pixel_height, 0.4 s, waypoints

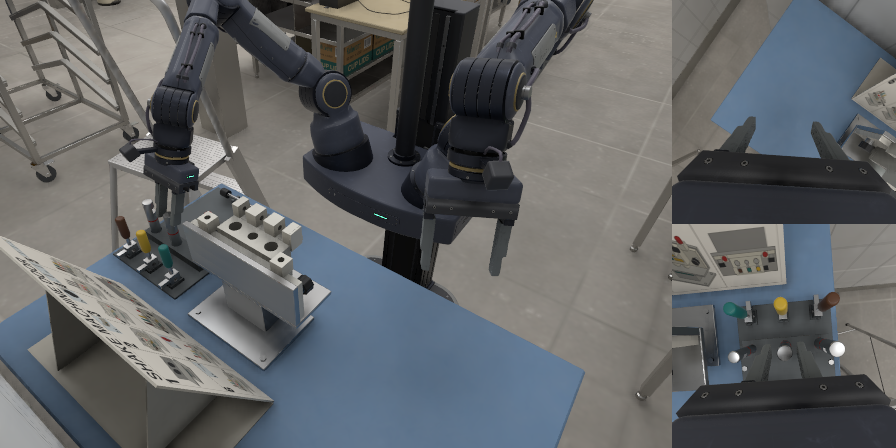R -343 611 727, -20 94 -27, -80 0 60, 36. L 168 444 431, -4 94 -34, -99 0 12, 80. Base. Camera 710, 0 66 75, 100 0 0

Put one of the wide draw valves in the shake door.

R168217089500500500500 L459261267 B500500500
